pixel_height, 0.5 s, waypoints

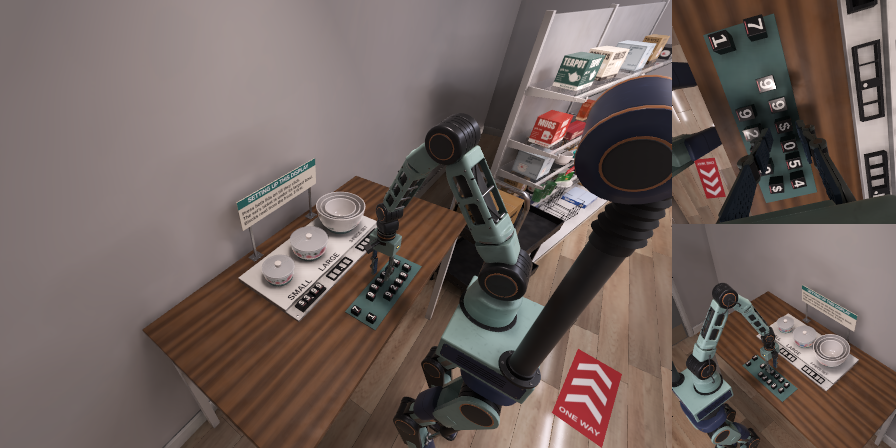R 174 875 818, 0 100 0, -81 0 59, 41. Base. Camera 944, 0 62 78, 100 -1 0

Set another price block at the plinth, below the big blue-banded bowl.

R379275047500500499500
